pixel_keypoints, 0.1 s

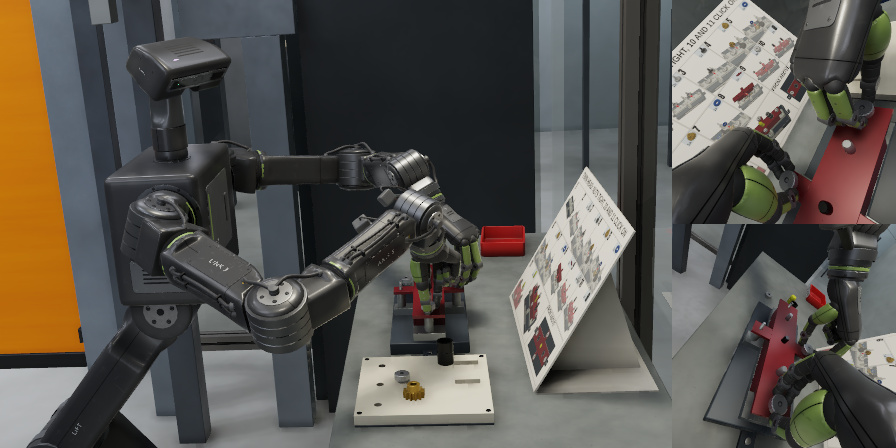R 164 139 1673, 8 96 28, 31 -29 90, 16, tips 15 31 124, 24 63 126, 6 60 125, -9 41 58, -21 39 53. L 224 101 1787, 7 96 28, -78 -12 61, 16, tips 15 -32 124, 24 -64 125, 6 -63 125, -10 -41 58, -21 -41 53. Base. Camera 703, -7 -96 -28

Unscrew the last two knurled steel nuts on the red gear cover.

R587520501592620504590613497t502519494i498489497m500494497r499501499l500501499 L616487500612578495623578505t502482494i498509497m500508497r499499499l500499499 B500500500
